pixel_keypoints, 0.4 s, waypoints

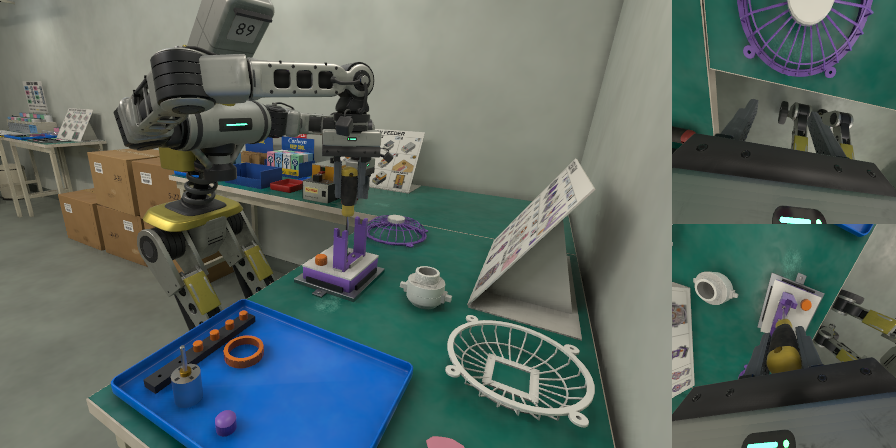R 26 -66 704, -3 95 32, -100 -1 -5, 33. L 73 -84 1095, -3 95 33, -51 27 -82, 70. Base. Camera 375, 3 -94 -33

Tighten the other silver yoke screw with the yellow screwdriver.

R514359498515451490508448510 L524403500 B500500500
